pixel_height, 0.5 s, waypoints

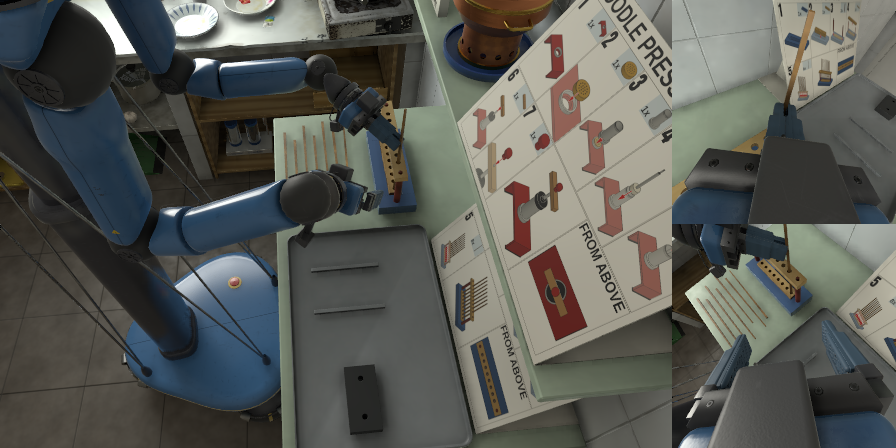R 16 741 580, 32 70 63, 89 -1 -45, 94. L 112 790 742, 72 34 -60, -64 0 -77, 4. Base. Camera 978, -2 83 56, 100 2 0

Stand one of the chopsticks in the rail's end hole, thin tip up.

L395142183500500500496 B500500500
